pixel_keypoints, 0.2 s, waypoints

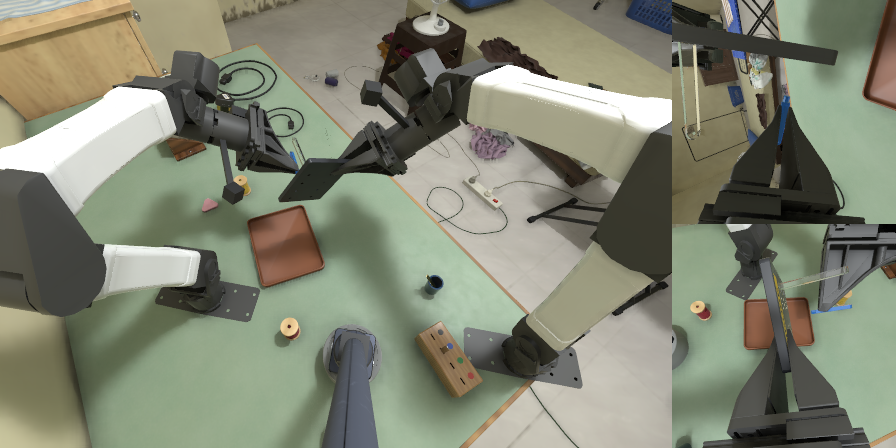R 2 -93 505, -80 45 40, -35 -89 29, 7. L -82 -103 562, 81 12 57, -57 40 72, 7. Camera 595, 0 -52 -85

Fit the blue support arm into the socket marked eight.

R561347495499419497495403493 L391393497456418489460409498
